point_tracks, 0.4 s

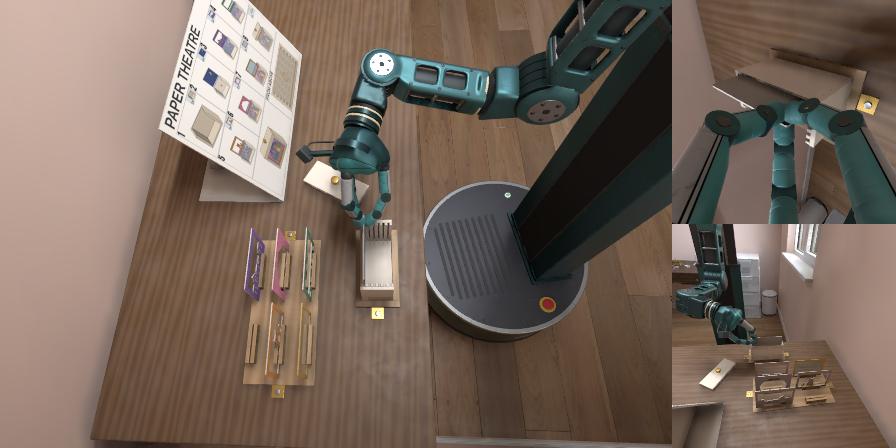R 45 -10 729, 6 90 43, 56 -39 73, 0, tips 0 -6 152, 6 3 151, -8 5 153. Base. Camera 788, -10 -40 -91
0: (358.0, 150.7, 0.678)
1: (357.8, 219.2, 0.722)
2: (363.6, 215.0, 0.737)
3: (0.000, -0.006, 0.152)
4: (0.006, 0.003, 0.151)
5: (-0.008, 0.005, 0.153)
base: (0.000, 0.000, 0.000)

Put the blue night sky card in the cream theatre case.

0: (358.5, 156.6, 0.694)
1: (354.2, 226.1, 0.729)
2: (367.3, 216.4, 0.763)
3: (0.000, 0.017, 0.137)
4: (-0.020, -0.012, 0.130)
5: (0.021, -0.013, 0.129)
